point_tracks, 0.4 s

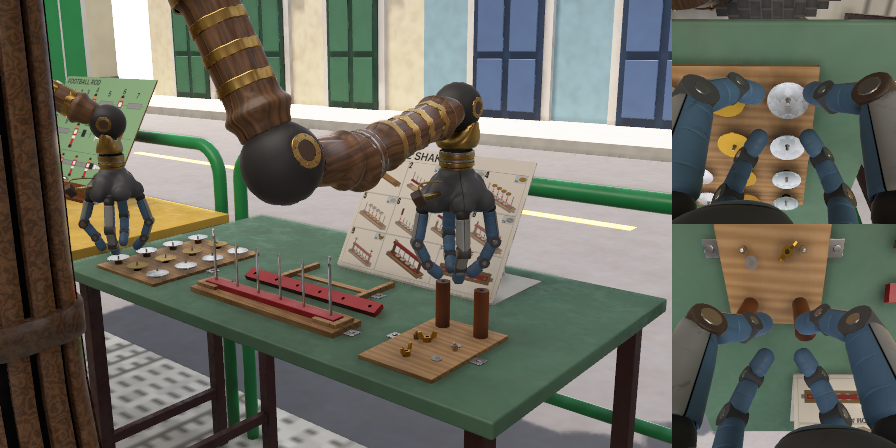R 209 78 1349, 2 97 24, -4 -24 97, 39, tips 0 -30 179, 29 0 179, 0 29 179, -29 0 179. L -508 45 1804, 3 97 24, -100 4 -4, 59, tips 0 40 179, 39 0 179, 0 -40 179, -39 0 179. Base. Camera 520, -2 -97 -24
0: (455.1, 200.8, 1.320)
1: (457.3, 272.7, 1.321)
2: (450.8, 262.7, 1.378)
3: (0.000, -0.030, 0.179)
4: (0.029, 0.000, 0.179)
5: (0.000, 0.029, 0.179)
6: (-0.029, 0.000, 0.179)
10: (113.5, 192.0, 1.775)
11: (101.2, 242.7, 1.803)
12: (135.4, 241.4, 1.806)
13: (0.000, 0.040, 0.179)
14: (0.039, 0.000, 0.179)
15: (0.000, -0.040, 0.179)
16: (-0.039, 0.000, 0.179)
base: (0.000, 0.000, 0.000)

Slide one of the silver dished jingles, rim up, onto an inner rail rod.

0: (455.6, 201.0, 1.321)
1: (457.7, 273.0, 1.321)
2: (451.1, 262.9, 1.379)
4: (0.030, 0.000, 0.179)
5: (0.000, 0.030, 0.179)
6: (-0.030, 0.000, 0.179)
10: (112.9, 203.7, 1.783)
11: (100.5, 253.9, 1.810)
12: (134.6, 252.8, 1.814)
14: (0.041, 0.000, 0.179)
16: (-0.040, 0.000, 0.179)
